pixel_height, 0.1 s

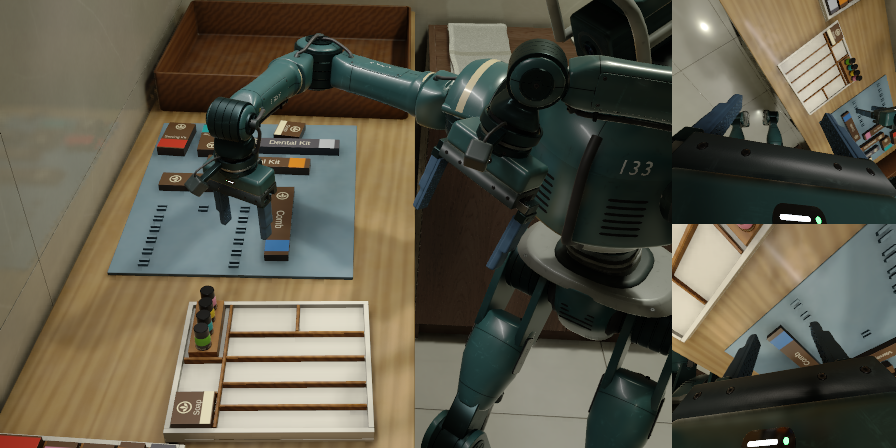R -156 848 1073, 2 100 5, -87 0 49, 71. L 144 607 758, -32 95 -6, -66 -17 73, 110. Base. Camera 956, 0 62 78, 100 0 0

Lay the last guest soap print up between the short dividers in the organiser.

R250205108500537501500 L458227349500500500500 B500500500
